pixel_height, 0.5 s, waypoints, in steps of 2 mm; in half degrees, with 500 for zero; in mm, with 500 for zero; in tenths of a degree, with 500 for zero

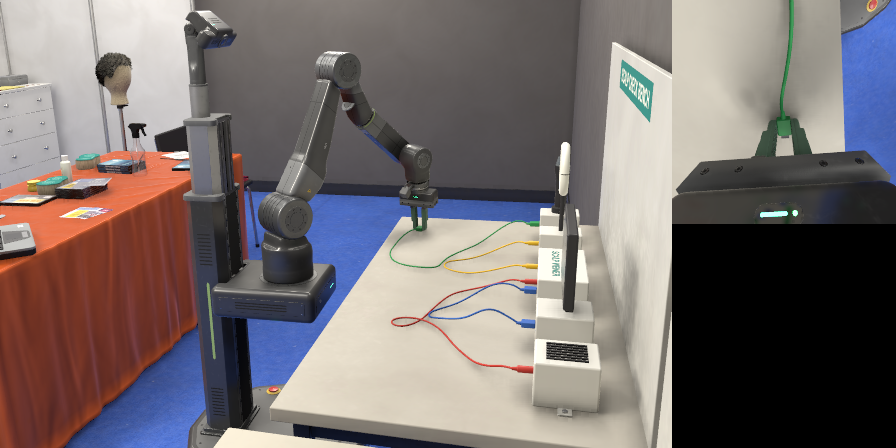R 245 655 2163, 6 99 13, -89 0 46, 19. Base. Camera 1472, -1 28 96, 100 3 0

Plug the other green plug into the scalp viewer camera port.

R421211432500503500491 B500500500
